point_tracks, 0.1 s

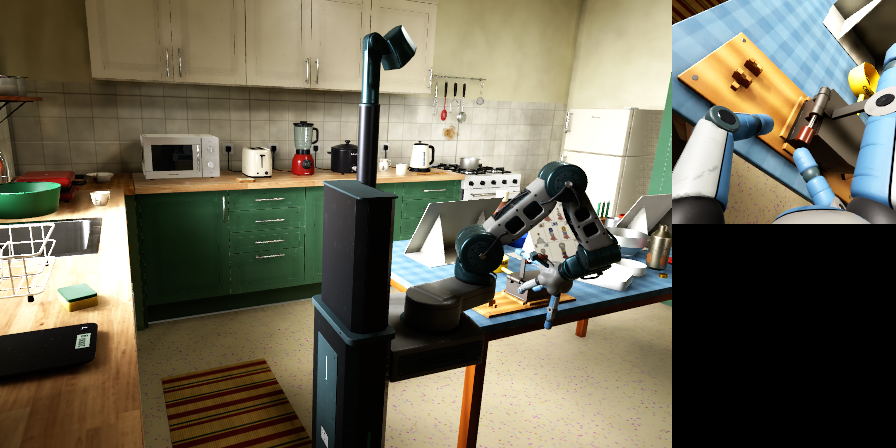R 620 208 1489, -30 43 85, 93 -7 37, 38, tips 0 -29 157, 124 0 138, 0 29 158, -124 0 138. Base. Camera 633, 3 -97 -24
0: (555.7, 275.5, 1.387)
1: (522.0, 289.1, 1.479)
2: (536.1, 286.8, 1.500)
3: (0.000, -0.029, 0.157)
4: (0.124, 0.000, 0.138)
5: (0.000, 0.029, 0.158)
6: (-0.124, 0.000, 0.138)
base: (0.000, 0.000, 0.000)

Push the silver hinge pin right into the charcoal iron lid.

0: (551.6, 274.6, 1.397)
1: (518.3, 288.2, 1.488)
2: (532.4, 286.1, 1.509)
3: (0.000, -0.028, 0.157)
